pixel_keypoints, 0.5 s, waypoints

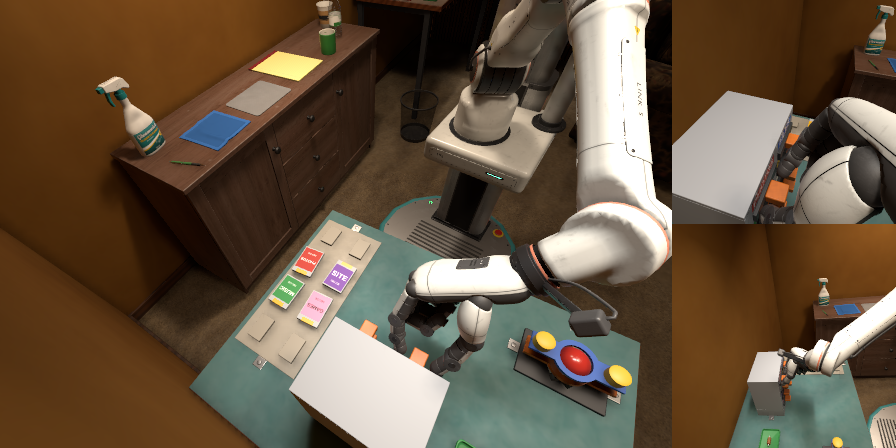R 129 198 491, -21 88 42, -84 -38 38, 21, tips 22 37 177, 22 96 178, 9 62 105, -14 58 94, -30 55 85. Base. Camera 719, -7 -62 -78

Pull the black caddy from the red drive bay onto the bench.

R610598500592700503573684495t499507500i499491500m500500500r500500500l500500500 B500500500
